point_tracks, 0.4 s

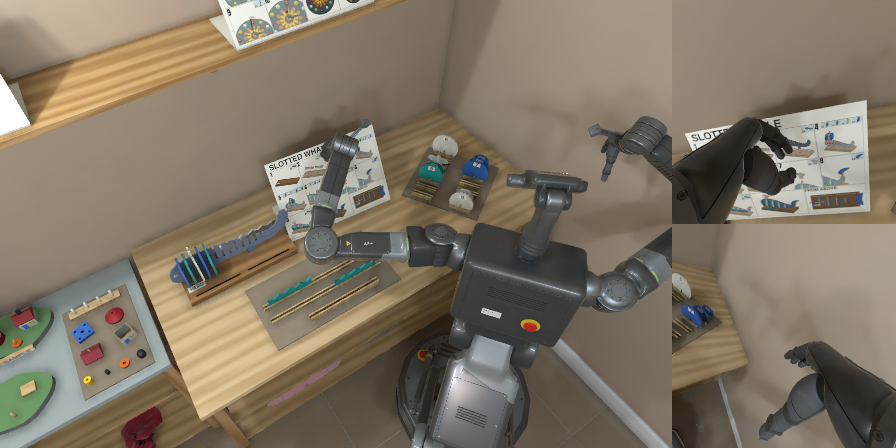R 767 -172 1313, 5 61 79, 37 -74 56, 96, tips 15 -12 123, 21 106 124, 4 106 125, -13 107 122, -28 104 102. L 24 -226 1570, 32 36 88, 68 56 -47, 19, tips 15 -30 124, 24 -64 125, 6 -64 126, -10 -40 66, -21 -39 60. Base. Camera 1360, -4 -62 -79
0: (623.2, 129.9, 1.219)
1: (603.6, 176.6, 1.281)
2: (605.4, 149.1, 1.346)
3: (0.015, -0.012, 0.123)
4: (0.021, 0.106, 0.124)
5: (0.004, 0.106, 0.125)
6: (-0.013, 0.107, 0.122)
7: (-0.028, 0.104, 0.102)
10: (330.7, 138.2, 1.464)
11: (346.2, 159.4, 1.560)
12: (338.2, 153.7, 1.579)
13: (0.015, -0.030, 0.124)
14: (0.024, -0.064, 0.125)
15: (0.006, -0.064, 0.126)
16: (-0.010, -0.040, 0.066)
17: (-0.021, -0.039, 0.060)
base: (0.000, 0.000, 0.000)

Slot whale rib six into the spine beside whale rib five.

0: (623.2, 129.9, 1.219)
1: (603.6, 176.5, 1.282)
2: (605.3, 149.1, 1.346)
10: (359.8, 117.1, 1.506)
11: (374.6, 142.0, 1.592)
12: (369.4, 135.1, 1.615)
16: (-0.010, -0.040, 0.065)
